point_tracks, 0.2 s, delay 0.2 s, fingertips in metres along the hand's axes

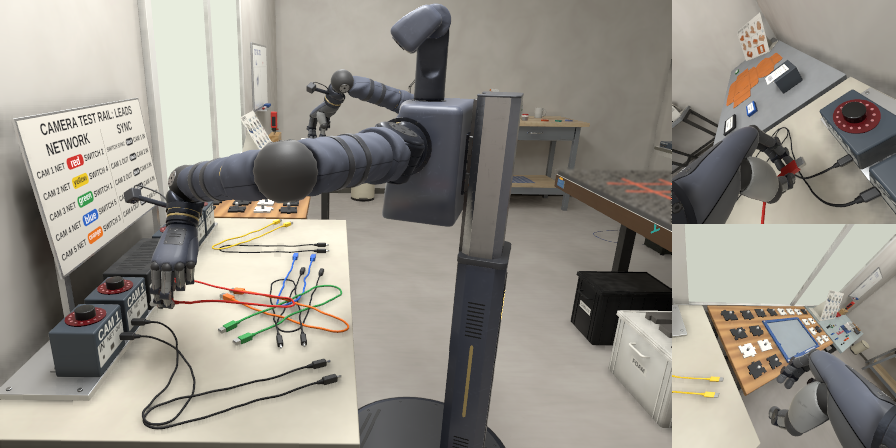R -63 -290 1678, -7 96 27, -54 -27 80, 33, tips 15 22 125, 24 71 125, 6 71 125, -10 40 66, -21 39 60. L -312 138 911, -8 95 31, -3 -32 95, 9, tips 15 -36 124, 23 -60 125, 6 -60 125, -10 -43 56, -22 -42 51. Base. Camera 544, 1 -95 -31
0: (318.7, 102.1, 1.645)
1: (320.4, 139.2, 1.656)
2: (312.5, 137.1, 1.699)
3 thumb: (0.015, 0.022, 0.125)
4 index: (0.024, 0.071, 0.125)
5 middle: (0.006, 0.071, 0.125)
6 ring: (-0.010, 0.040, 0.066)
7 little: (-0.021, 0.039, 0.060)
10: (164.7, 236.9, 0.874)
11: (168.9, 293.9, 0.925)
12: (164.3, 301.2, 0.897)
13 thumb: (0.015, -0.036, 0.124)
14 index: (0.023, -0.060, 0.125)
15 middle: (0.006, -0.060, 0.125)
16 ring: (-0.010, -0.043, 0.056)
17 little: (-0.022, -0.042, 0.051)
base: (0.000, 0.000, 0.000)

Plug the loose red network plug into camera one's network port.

0: (318.7, 102.1, 1.645)
1: (320.5, 139.2, 1.656)
2: (312.5, 137.1, 1.699)
4 index: (0.024, 0.070, 0.125)
6 ring: (-0.010, 0.040, 0.067)
10: (155.8, 271.2, 0.859)
11: (159.4, 328.6, 0.905)
12: (155.6, 334.3, 0.886)
13 thumb: (0.016, -0.050, 0.119)
14 index: (0.022, -0.052, 0.122)
15 middle: (0.006, -0.053, 0.122)
